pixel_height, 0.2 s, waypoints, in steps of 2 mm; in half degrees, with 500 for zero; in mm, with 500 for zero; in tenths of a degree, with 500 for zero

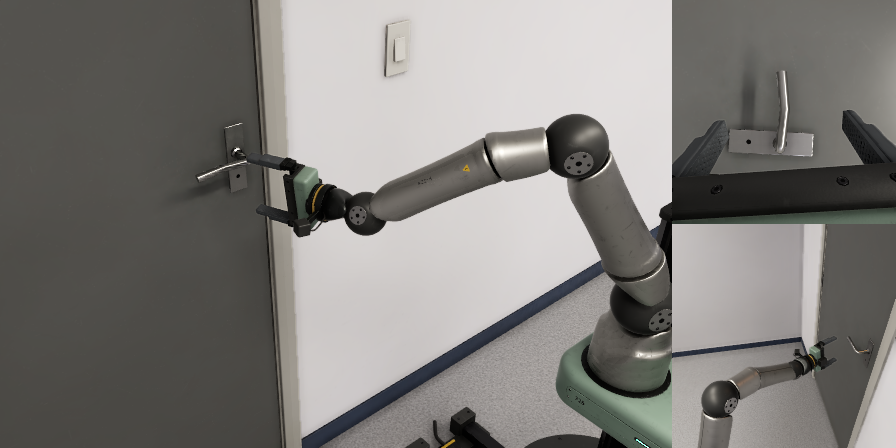R -148 629 1156, -88 0 47, -7 -99 -13, 110. Base. Camera 1650, 0 53 85, 100 1 0

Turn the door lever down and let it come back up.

done
